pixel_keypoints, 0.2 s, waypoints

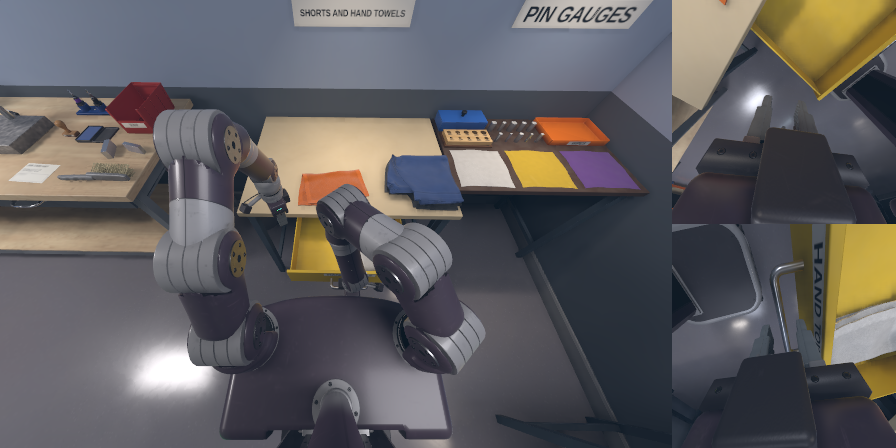R 54 239 856, 0 37 93, 0 -93 37, 35. L -193 -23 780, 0 53 85, 50 74 -46, 34. Base. Head 0 58. Camera 1592, 0 -53 -85

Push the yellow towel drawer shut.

R515590518513602521513584514 L436456500 B500500500
